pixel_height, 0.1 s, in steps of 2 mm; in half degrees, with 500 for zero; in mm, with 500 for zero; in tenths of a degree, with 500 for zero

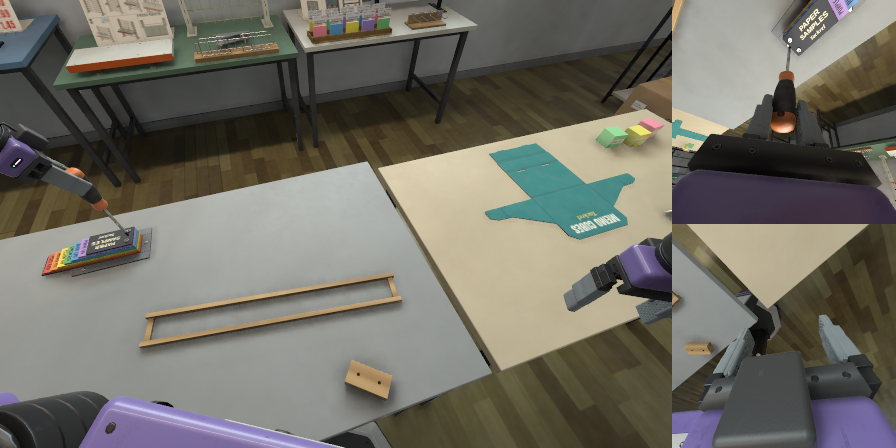R 416 430 180, 0 100 0, 98 0 -19, 94. L -499 397 415, 23 93 30, -79 0 62, 33. Base. Camera 1449, 0 79 62, 100 0 0

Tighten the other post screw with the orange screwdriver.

L075181526500499500467 B500500500
